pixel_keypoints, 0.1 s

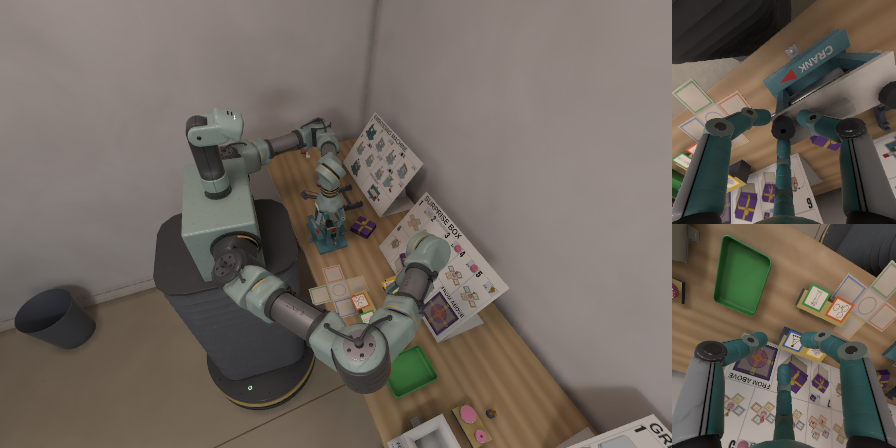R 196 220 870, -4 66 75, -29 -72 63, 44, tips 0 -30 146, 26 15 147, -26 15 147. L -27 -7 1147, -4 66 75, -32 -72 61, 35, tips 0 26 147, 22 -13 146, -22 -13 147. Base. Camera 1008, 4 -66 -75

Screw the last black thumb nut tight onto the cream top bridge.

R578581500574632497563598503t500501500i500500500m500500500 L493461501490489498493502504t500495500i496502500m505503500 B500500500
